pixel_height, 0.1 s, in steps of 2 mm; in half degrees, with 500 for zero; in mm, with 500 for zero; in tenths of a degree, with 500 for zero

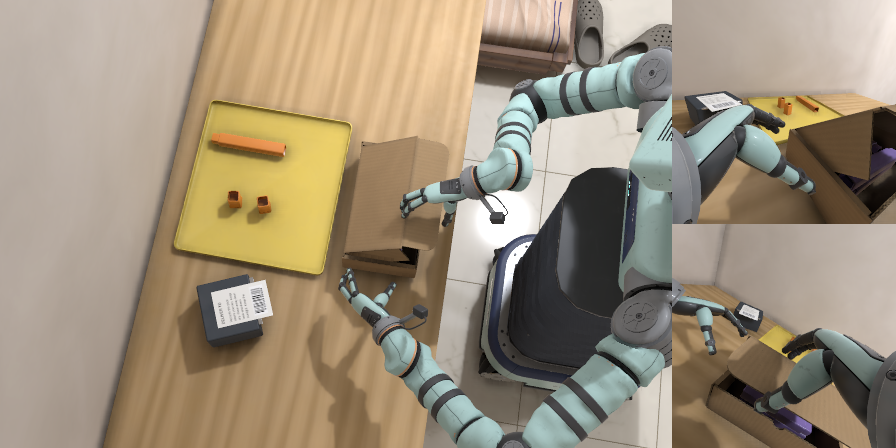R 144 1610 517, -28 91 -30, -96 -24 17, 71, tips 13 -3 105, 17 81 105, 3 81 105. L 36 1686 409, 14 59 80, 96 11 -25, 80, tips 12 7 104, 18 -86 105, 3 -85 105. Base. Camera 2567, -2 95 30, 100 2 0

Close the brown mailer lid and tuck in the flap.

R424216478500500500499t500500500i500500500m499498500 L356278433492517499499t500501500i500500500m500499500 B500500500
